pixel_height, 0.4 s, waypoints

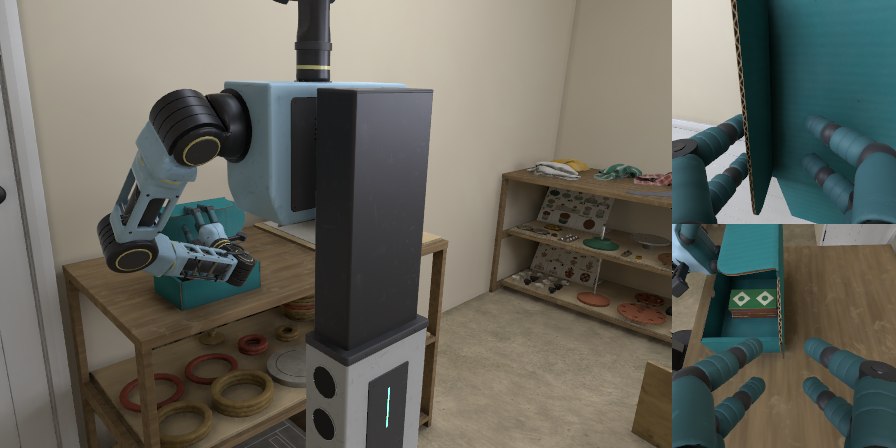R -237 354 1453, -51 72 -47, -67 1 74, 32, tips 19 -24 131, 19 24 131, -19 24 131, -19 -24 131. L -360 373 1270, -64 -31 70, -21 95 23, 39, tips 18 24 131, 19 -32 131, -19 -32 131, -19 24 131. Base. Camera 565, 1 28 96, 100 -2 0

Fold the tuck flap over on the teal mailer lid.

R251196211500499500500t500500500i500499500m500500500r500501500 L193220189500500500480t500499500i500511500m500509500r500500500 B500500500
